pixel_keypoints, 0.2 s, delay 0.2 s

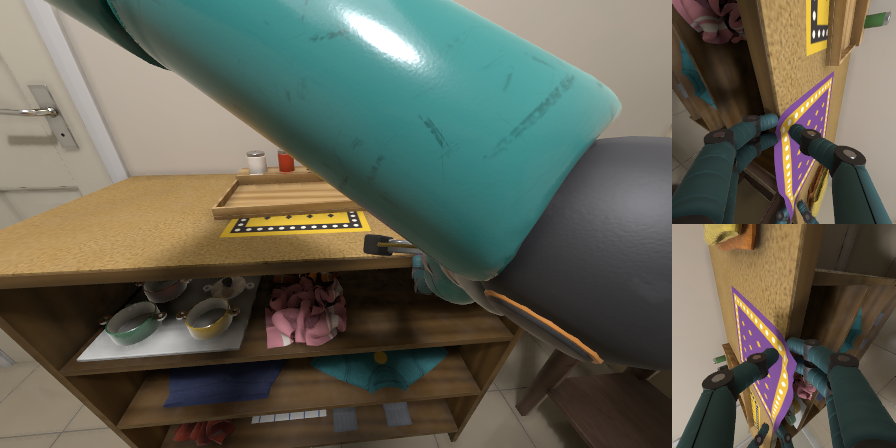R 345 32 322, -29 16 94, 21 97 -10, 8, tips 0 -14 145, 12 11 147, -12 11 147. L 127 38 308, 16 13 98, 12 -99 11, 12, tips 0 14 145, 12 -14 147, -12 -15 146. Base. Head 0 29. Camera 1043, 0 -88 -48

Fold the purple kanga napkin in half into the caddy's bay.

R884525495736524495740545498t500506500i500492500m500492500 L624543496591530496590556499t500494500i500499500m500506500 E500500
